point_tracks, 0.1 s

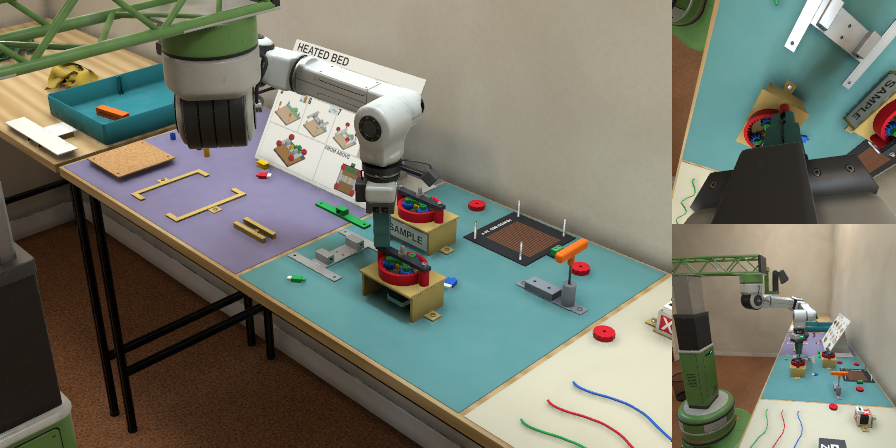R 83 25 1697, 3 88 47, 12 -47 88, 7. Base. Camera 934, -3 -88 -47
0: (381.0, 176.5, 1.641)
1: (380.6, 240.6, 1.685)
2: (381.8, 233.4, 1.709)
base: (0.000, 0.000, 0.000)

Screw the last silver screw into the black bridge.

0: (381.1, 176.6, 1.641)
1: (378.1, 242.5, 1.680)
2: (384.4, 231.6, 1.715)
